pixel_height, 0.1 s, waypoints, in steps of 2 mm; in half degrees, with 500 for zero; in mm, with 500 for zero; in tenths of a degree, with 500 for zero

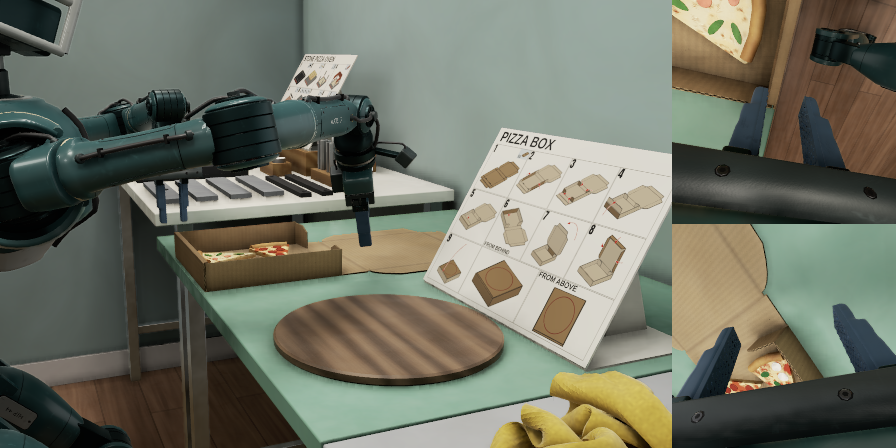R 48 293 1286, 12 93 34, 0 34 -94, 80. L -313 310 1437, 2 100 -5, -92 0 -39, 28. Base. Camera 1198, 0 22 98, 100 0 0

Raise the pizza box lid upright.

R381225452521500498497 L181221441498500499500 B500500500
